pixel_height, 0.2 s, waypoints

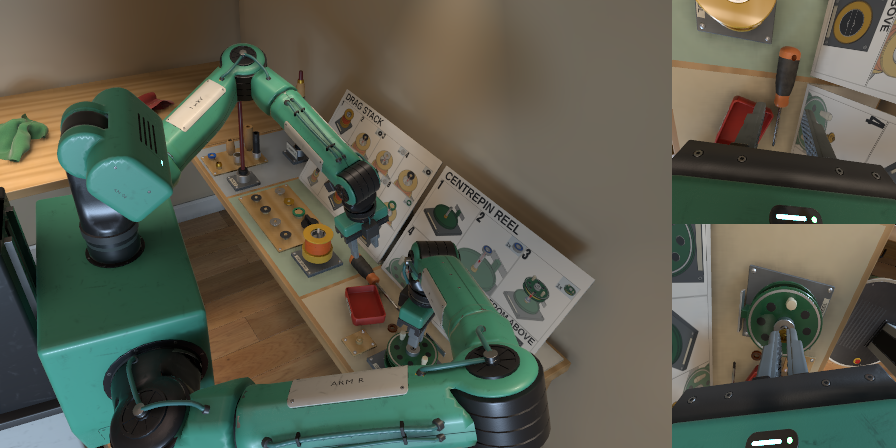R 211 847 697, 1 100 1, -58 1 -82, 8. L 119 835 947, 17 97 17, 83 -23 50, 44. Base. Camera 949, 4 63 77, 100 -6 0

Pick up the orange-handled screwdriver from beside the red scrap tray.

R414339097500500500492 L364246115 B500500500
